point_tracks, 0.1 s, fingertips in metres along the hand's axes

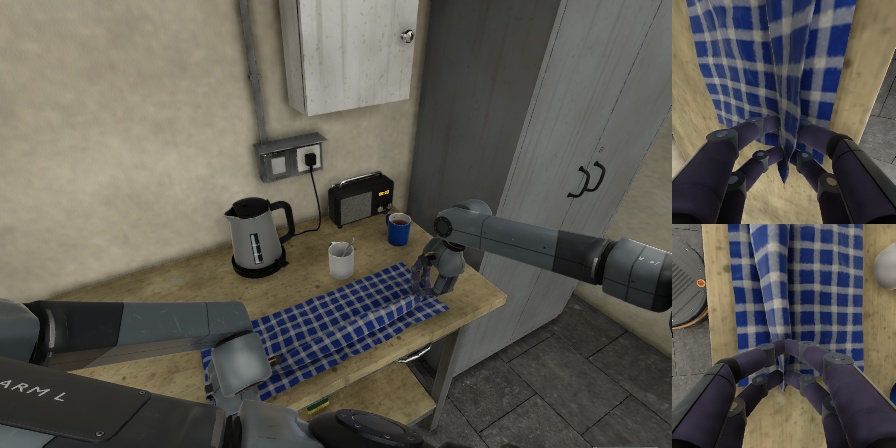R 253 184 948, -23 75 62, -45 -65 62, 0, tips 22 -5 176, 22 7 177, -22 8 176, -22 -10 176. L -242 369 736, -35 54 77, 41 82 -39, 0, tips 22 6 177, 22 -13 176, -22 -7 176, -22 6 177. Camera 748, -2 -82 -57
0: (442.0, 258.7, 0.874)
1: (425.9, 290.2, 0.942)
2: (421.6, 284.8, 0.954)
3 thumb: (0.022, -0.005, 0.176)
4 index: (0.022, 0.007, 0.177)
5 middle: (-0.022, 0.008, 0.176)
6 ring: (-0.022, -0.010, 0.176)
10: (231.8, 380.0, 0.644)
11: (227.2, 393.9, 0.732)
12: (224.6, 384.7, 0.740)
13 thumb: (0.022, 0.006, 0.177)
14 index: (0.022, -0.013, 0.176)
15 middle: (-0.022, -0.007, 0.176)
16 ring: (-0.022, 0.006, 0.177)

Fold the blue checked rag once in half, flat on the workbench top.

0: (442.0, 258.6, 0.874)
1: (426.0, 290.1, 0.942)
2: (421.7, 284.8, 0.955)
3 thumb: (0.022, 0.029, 0.154)
4 index: (0.022, -0.043, 0.140)
5 middle: (-0.022, -0.039, 0.142)
6 ring: (-0.022, 0.038, 0.143)
10: (231.9, 379.7, 0.643)
11: (227.2, 393.7, 0.731)
12: (224.7, 384.5, 0.739)
13 thumb: (0.022, -0.010, 0.166)
14 index: (0.022, 0.016, 0.160)
15 middle: (-0.022, 0.019, 0.160)
16 ring: (-0.022, -0.020, 0.159)
